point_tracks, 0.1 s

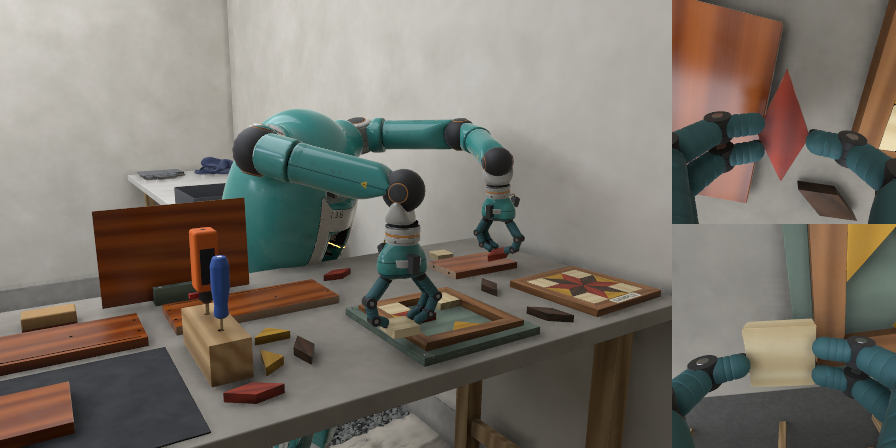R 113 174 955, 1 98 19, 92 -8 39, 44, tips 0 -33 130, 12 28 131, -12 28 131. L 420 71 1407, 11 95 28, 59 17 -79, 29, tips 0 24 130, 12 -22 132, -12 -22 131. Base. Camera 432, -1 -98 -21
0: (401.2, 256.3, 0.932)
1: (383.8, 325.9, 0.943)
2: (415.7, 320.3, 0.968)
3: (0.000, -0.033, 0.130)
4: (0.012, 0.028, 0.131)
5: (-0.012, 0.028, 0.131)
10: (497.5, 205.7, 1.373)
11: (506.5, 252.7, 1.388)
12: (490.7, 248.7, 1.426)
13: (0.000, 0.024, 0.130)
14: (0.012, -0.022, 0.132)
15: (-0.012, -0.022, 0.131)
base: (0.000, 0.000, 0.000)

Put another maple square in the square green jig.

0: (419.3, 253.6, 0.963)
1: (406.7, 320.6, 0.976)
2: (429.5, 315.9, 0.997)
3: (0.000, -0.023, 0.127)
4: (0.012, 0.021, 0.129)
5: (-0.012, 0.021, 0.129)
10: (497.6, 205.6, 1.373)
11: (504.1, 252.0, 1.393)
12: (493.2, 249.3, 1.420)
13: (0.000, 0.010, 0.121)
14: (0.012, -0.010, 0.126)
15: (-0.012, -0.010, 0.126)
